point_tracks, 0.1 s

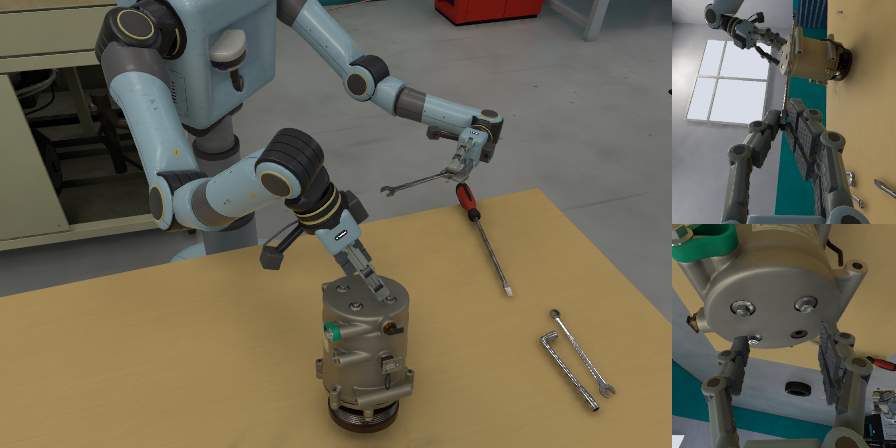R 48 79 804, 46 66 59, -39 -45 80, 66. L 231 -103 1093, -48 50 -72, -6 80 60, 5. Camera 824, 1 -76 -65
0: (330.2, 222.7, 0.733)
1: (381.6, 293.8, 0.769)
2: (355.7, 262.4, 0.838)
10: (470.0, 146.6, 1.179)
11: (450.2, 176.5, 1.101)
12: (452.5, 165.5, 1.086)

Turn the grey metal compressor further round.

0: (329.9, 214.5, 0.728)
1: (381.7, 286.4, 0.764)
2: (355.5, 255.3, 0.834)
10: (469.8, 146.7, 1.180)
11: (450.2, 175.3, 1.100)
12: (452.1, 166.6, 1.088)
